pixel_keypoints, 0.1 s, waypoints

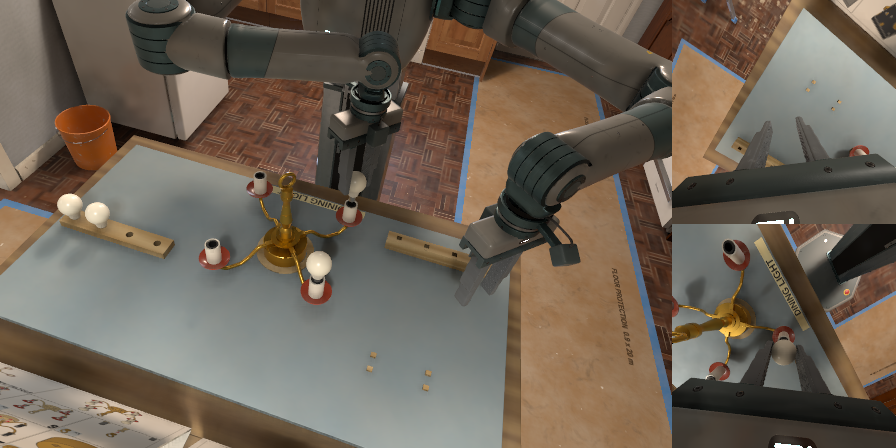R 38 -82 899, -10 67 73, 82 -35 44, 42. L 228 108 735, -10 67 73, -89 27 -37, 44. Base. Camera 757, 10 -67 -73

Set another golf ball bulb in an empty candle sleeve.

R526366503506447505529433501 L667527500623607500653588500 B500500500
